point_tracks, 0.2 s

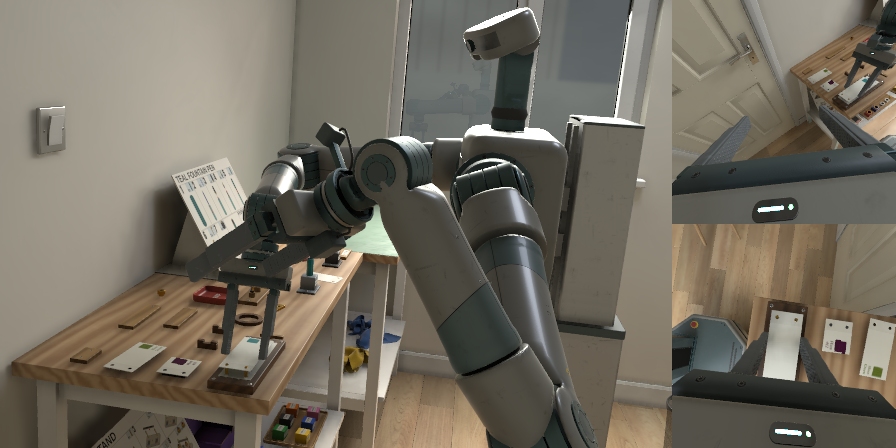R -168 233 1315, -13 98 -14, -98 -11 17, 59. L -127 56 916, -73 45 51, 58 2 81, 128. Base. Camera 1349, 7 -97 -22
0: (253.2, 284.7, 1.332)
1: (264.4, 352.5, 1.308)
2: (223.0, 346.5, 1.322)
10: (302.6, 224.9, 0.854)
11: (273.6, 264.8, 0.976)
12: (193.2, 268.5, 0.855)
base: (0.000, 0.000, 0.000)

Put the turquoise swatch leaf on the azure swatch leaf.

0: (253.0, 285.9, 1.333)
1: (263.1, 353.5, 1.310)
2: (223.8, 347.9, 1.323)
10: (302.7, 225.0, 0.854)
11: (273.6, 264.9, 0.976)
12: (193.2, 268.5, 0.855)
